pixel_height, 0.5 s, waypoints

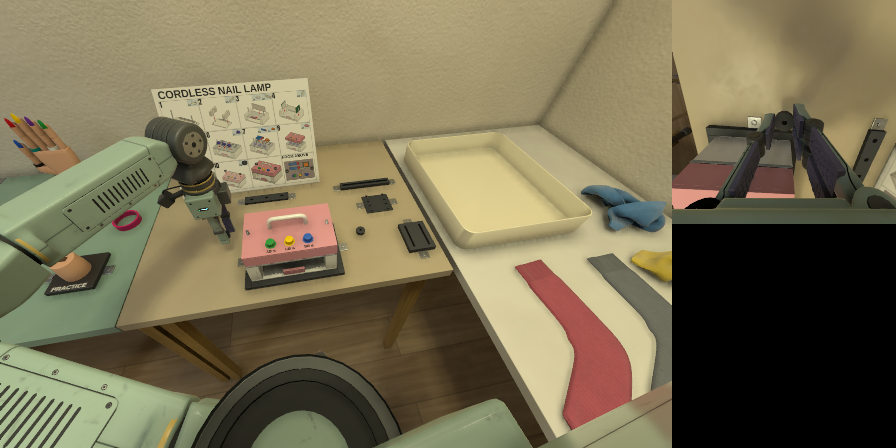R -271 482 399, 0 100 0, -25 0 97, 22. Base. Camera 546, 0 75 66, 100 0 0

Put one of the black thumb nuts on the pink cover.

R232216146500468499478 B501500500
